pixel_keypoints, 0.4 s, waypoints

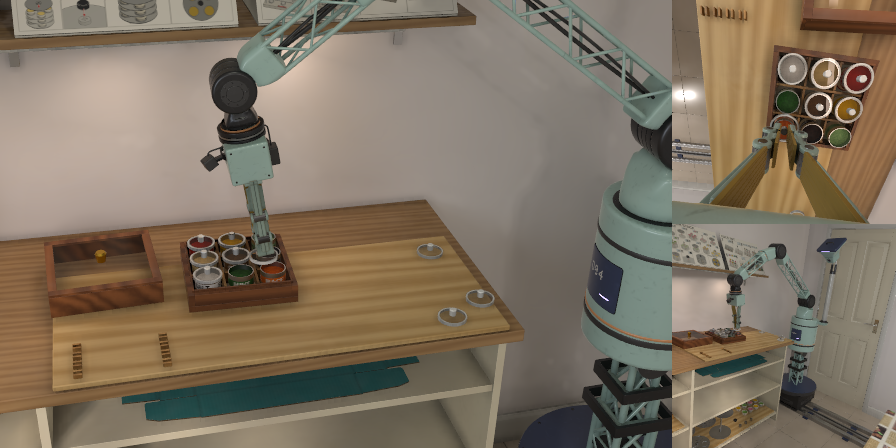R -146 36 1897, 13 86 49, -22 -46 86, 12. Camera 1066, 2 -88 -47

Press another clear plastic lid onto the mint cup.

R396455497405537500404530494
